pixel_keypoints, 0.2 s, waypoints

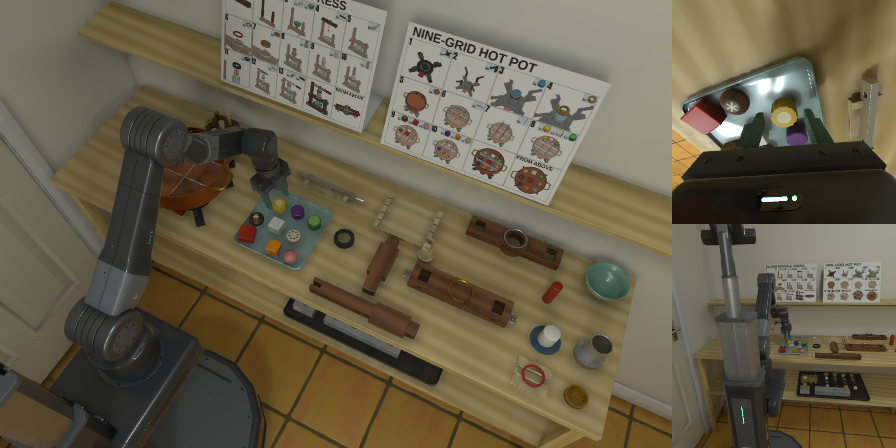R -175 -76 1567, 11 61 79, 66 -64 40, 56. Base. Camera 1336, 0 -53 -85

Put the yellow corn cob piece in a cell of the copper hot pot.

R433423507433474507448454505 B500500500
